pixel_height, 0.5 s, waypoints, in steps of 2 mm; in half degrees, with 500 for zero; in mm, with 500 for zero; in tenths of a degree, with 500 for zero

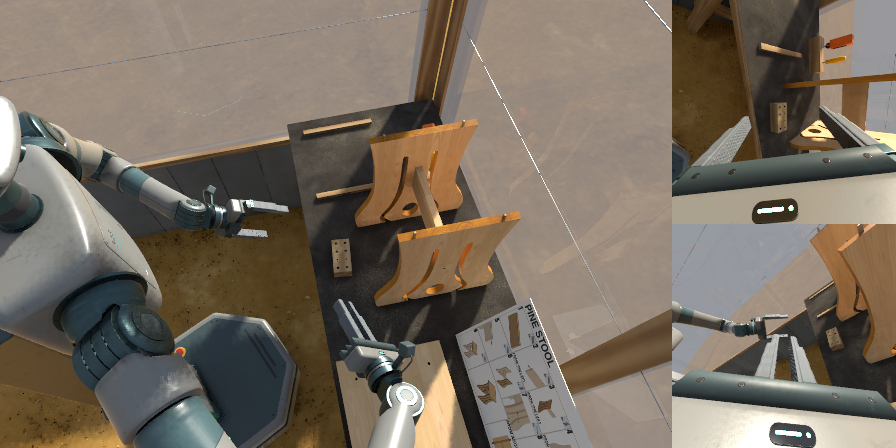R -25 968 316, -41 33 85, 69 72 5, 19. L -247 1187 661, 75 62 23, 59 -79 17, 128. Base. Camera 2099, -4 88 48, 100 5 0

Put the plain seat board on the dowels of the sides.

R338349511524560519500 L272222456500500500501 B500500500
